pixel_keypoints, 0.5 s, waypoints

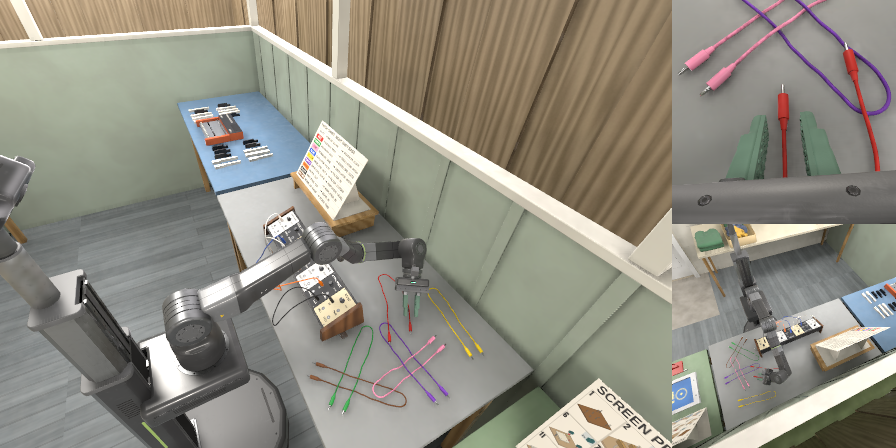R 260 310 1145, -7 99 -14, -100 -6 5, 25. Base. Camera 1012, 2 -76 -65

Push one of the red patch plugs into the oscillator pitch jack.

R575594491578647495568645496 B500500500
